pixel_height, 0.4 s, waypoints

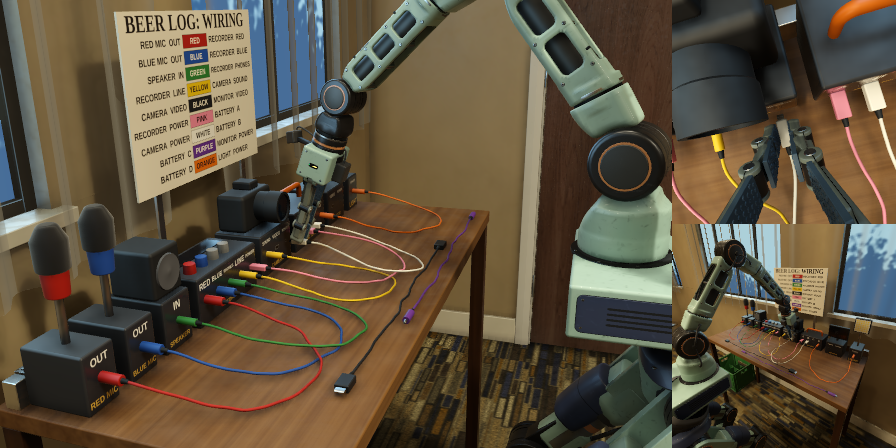R -81 410 1261, -32 94 13, 37 0 93, 13. Base. Camera 480, -1 30 95, 100 3 0

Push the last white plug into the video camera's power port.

R296229069500500500487 B500500500
